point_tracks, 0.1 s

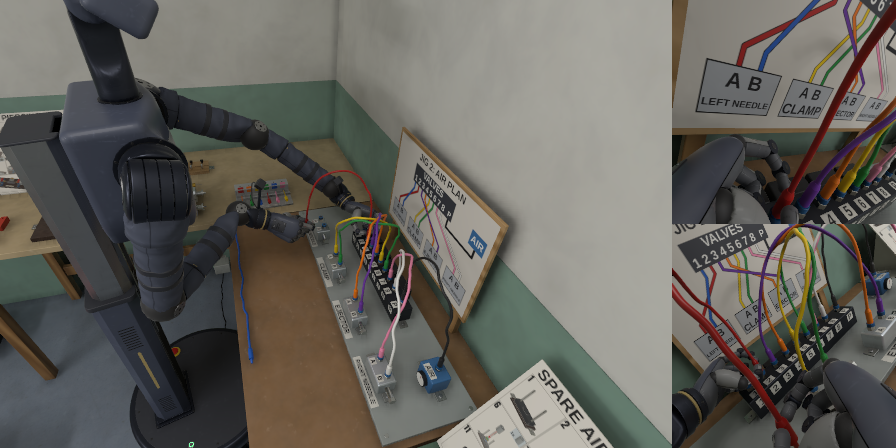R -87 -4 1128, 55 -3 83, 75 44 -49, 1, tips 19 35 106, 20 57 108, 7 45 63, -10 43 56, -22 41 51. L 108 41 1157, 9 93 -35, -100 8 -3, 5, tips 21 -33 106, 24 -59 109, 6 -46 62, -10 -43 56, -22 -42 51. Base. Camera 843, 4 -78 -63
0: (282.0, 223.0, 1.028)
1: (305.3, 220.5, 1.133)
2: (310.0, 223.3, 1.122)
3: (0.019, 0.035, 0.106)
4: (0.020, 0.057, 0.108)
5: (0.007, 0.045, 0.063)
6: (-0.010, 0.043, 0.056)
7: (-0.022, 0.041, 0.051)
10: (363.9, 202.0, 1.199)
11: (364.5, 235.9, 1.156)
12: (372.0, 235.2, 1.157)
13: (0.021, -0.033, 0.106)
14: (0.024, -0.059, 0.109)
15: (0.006, -0.046, 0.062)
16: (-0.010, -0.043, 0.056)
17: (-0.022, -0.042, 0.051)
base: (0.000, 0.000, 0.000)

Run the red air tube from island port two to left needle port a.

0: (281.9, 223.0, 1.028)
1: (305.3, 220.5, 1.132)
2: (309.8, 223.2, 1.122)
3: (0.020, 0.044, 0.102)
4: (0.020, 0.048, 0.103)
5: (0.007, 0.045, 0.064)
6: (-0.011, 0.043, 0.056)
7: (-0.022, 0.041, 0.050)
10: (363.8, 202.1, 1.198)
11: (363.9, 236.1, 1.155)
12: (372.4, 235.3, 1.156)
13: (0.020, -0.031, 0.106)
14: (0.023, -0.063, 0.109)
15: (0.006, -0.045, 0.065)
16: (-0.011, -0.043, 0.056)
17: (-0.022, -0.041, 0.052)
